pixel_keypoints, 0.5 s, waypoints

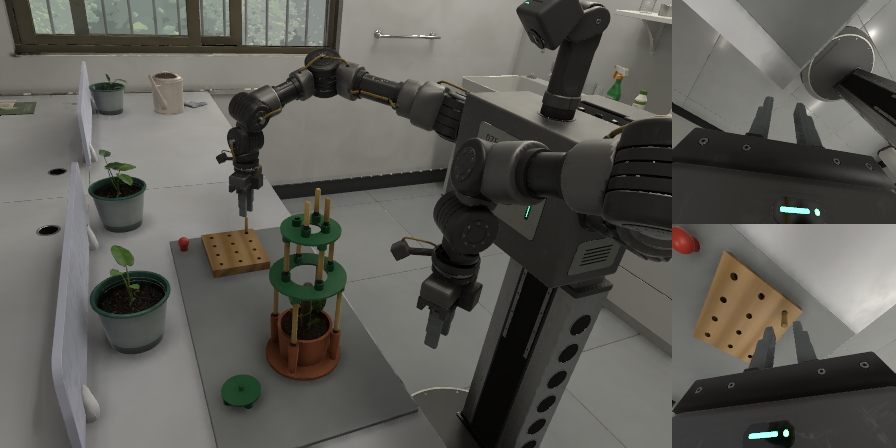R -253 -40 1369, -9 87 49, 29 -45 85, 26. L 164 176 784, -8 87 49, 60 -35 72, 30. Base. Camera 773, 8 -87 -49

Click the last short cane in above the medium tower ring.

R410439513407500514413490513 L615571500 B500500500
